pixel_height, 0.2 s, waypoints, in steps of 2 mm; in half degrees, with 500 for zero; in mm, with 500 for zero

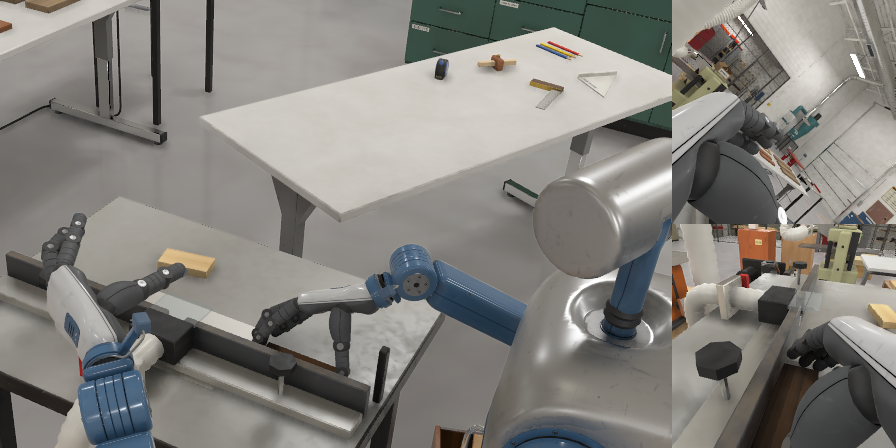R 31 1136 1334, -32 84 -44, -89 -11 44, 136, tips 21 -24 172, 30 157 172, 6 159 173, -18 161 166, -39 151 144. L -239 776 1142, 31 -4 95, 93 22 -29, 136, tips 21 15 175, 30 -148 177, 6 -149 178, -18 -150 173, -40 -147 146. Camera 2075, 5 52 85, 100 -9 0

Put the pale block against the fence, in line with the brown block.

R296365469t500501500i500498501m500499500r500499501l499504498 L124249649500500500500
